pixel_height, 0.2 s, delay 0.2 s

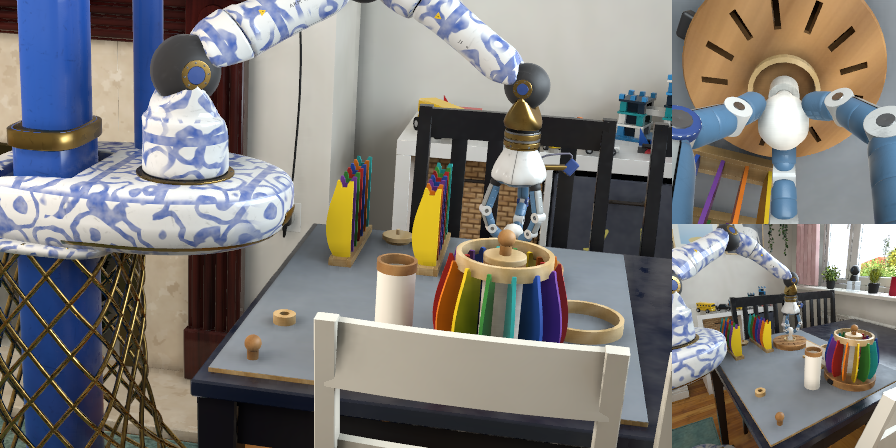R 324 551 1782, 0 100 1, -39 1 -92, 29, tips 0 -22 147, 19 11 146, -20 12 146. Base. Camera 640, 1 29 96, 100 -4 0

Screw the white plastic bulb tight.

R512233086500586501485t500513495i484491492m514491493 B500500500
